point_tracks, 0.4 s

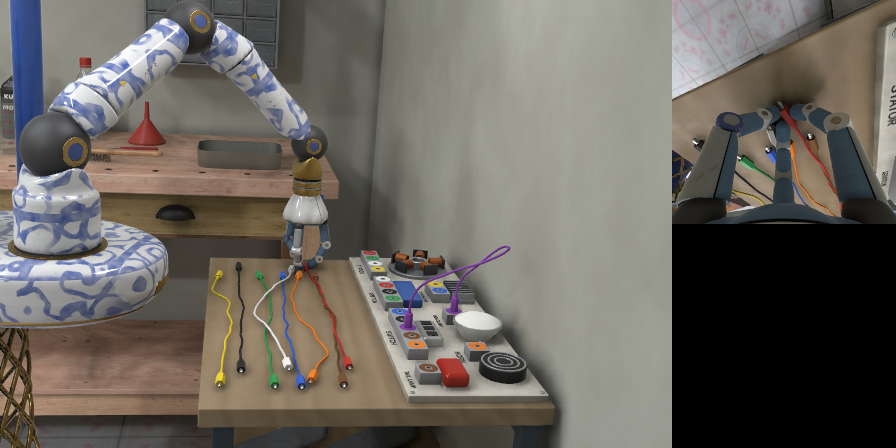R -69 80 1717, -6 96 27, 70 24 -67, 13, tips 0 -14 146, 14 8 147, -11 5 145. Base. Camera 562, 6 -96 -27
0: (305.0, 205.8, 1.685)
1: (296.7, 259.4, 1.728)
2: (307.2, 263.6, 1.706)
3: (0.000, -0.014, 0.146)
4: (0.014, 0.008, 0.147)
5: (-0.011, 0.005, 0.145)
base: (0.000, 0.000, 0.000)

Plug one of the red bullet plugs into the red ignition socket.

0: (305.3, 201.7, 1.683)
1: (298.9, 256.3, 1.722)
2: (305.4, 258.8, 1.709)
3: (0.000, -0.010, 0.144)
4: (0.007, 0.004, 0.143)
5: (-0.007, 0.005, 0.143)
